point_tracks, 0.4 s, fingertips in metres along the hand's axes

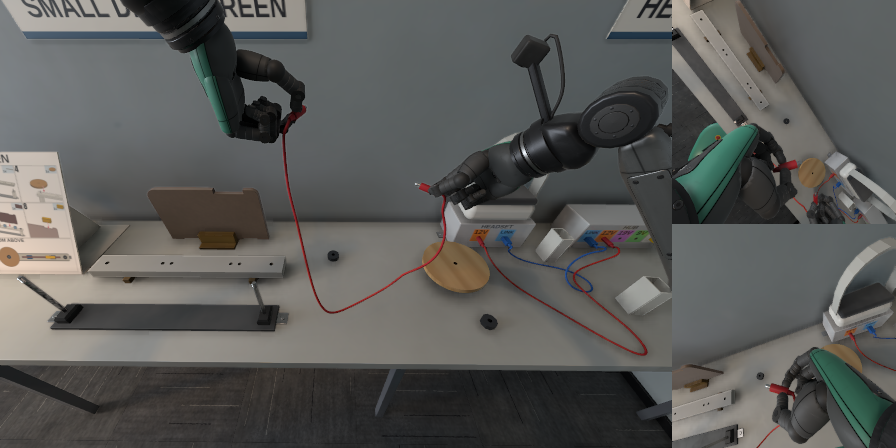R 152 -48 415, -78 46 42, 38 -18 91, 1, tips 18 34 106, 19 56 108, 7 45 63, -10 43 56, -22 41 51. L -48 -143 340, 85 20 49, 52 -45 -73, 0, tips 18 -35 106, 18 -56 108, 7 -44 67, -10 -41 59, -21 -40 54. Base. Head 0 35. Camera 522, 0 -75 -66
0: (504.1, 151.7, 0.365)
1: (426.5, 194.5, 0.406)
2: (427.2, 193.5, 0.425)
3 thumb: (0.018, 0.034, 0.106)
4 index: (0.019, 0.056, 0.108)
5 middle: (0.007, 0.045, 0.063)
6 ring: (-0.010, 0.043, 0.056)
7 little: (-0.022, 0.041, 0.051)
10: (201.2, 73.9, 0.281)
11: (302.9, 111.6, 0.332)
12: (296.5, 123.0, 0.347)
13 thumb: (0.018, -0.035, 0.106)
14 index: (0.018, -0.056, 0.108)
15 middle: (0.007, -0.044, 0.067)
16 ring: (-0.010, -0.041, 0.059)
17 little: (-0.021, -0.040, 0.054)
base: (0.000, 0.000, 0.000)
head: (0.001, 0.612)

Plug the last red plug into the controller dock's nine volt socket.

0: (555.5, 108.2, 0.320)
1: (455.6, 146.9, 0.365)
2: (456.4, 151.0, 0.383)
3 thumb: (0.018, 0.037, 0.105)
4 index: (0.019, 0.054, 0.107)
5 middle: (0.007, 0.044, 0.067)
6 ring: (-0.010, 0.042, 0.059)
7 little: (-0.021, 0.040, 0.054)
10: (191.1, 44.4, 0.268)
11: (299.2, 85.7, 0.318)
12: (293.0, 98.7, 0.334)
13 thumb: (0.018, -0.038, 0.105)
14 index: (0.019, -0.052, 0.106)
16 ring: (-0.010, -0.042, 0.060)
